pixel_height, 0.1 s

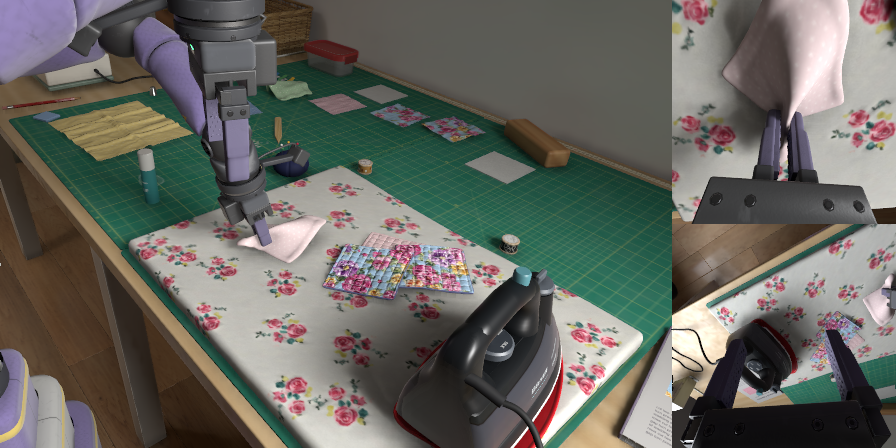R -83 200 420, 0 100 0, -37 0 93, 68. L -91 480 692, 22 97 13, 51 0 -86, 6. Camera 530, 3 55 84, 100 -5 0

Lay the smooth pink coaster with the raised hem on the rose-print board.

R225144330500500500500 L245251050500500500499
